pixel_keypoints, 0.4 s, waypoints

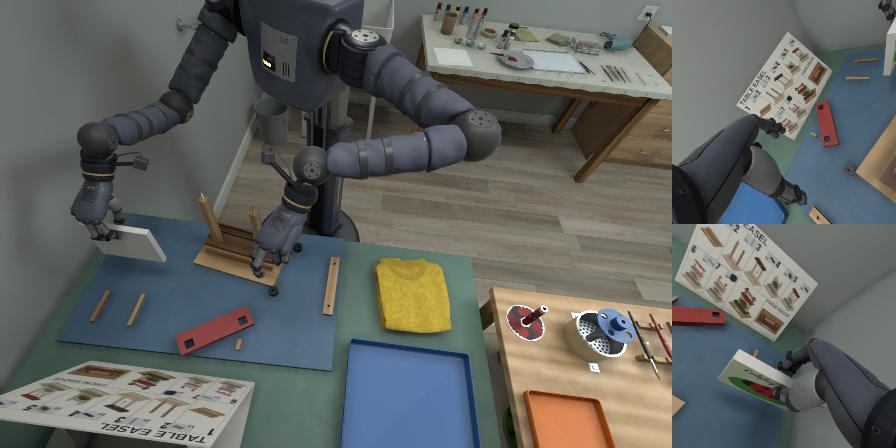R -538 17 811, -7 60 79, -21 77 -60, 10, tips 15 33 125, 24 57 125, 7 59 125, -10 43 56, -22 42 51. L -131 65 724, -6 60 80, 61 -61 51, 92, tips 15 7 124, 24 -100 125, 6 -101 125, -10 -40 66, -21 -39 60. Base. Camera 922, 6 -60 -80

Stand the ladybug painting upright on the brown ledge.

R296378563317429552312437561t504524491i496486494m499490495r500500500l500500500 L434491500456519498422566502t500499500i500500500m500500500r500500500l499500499
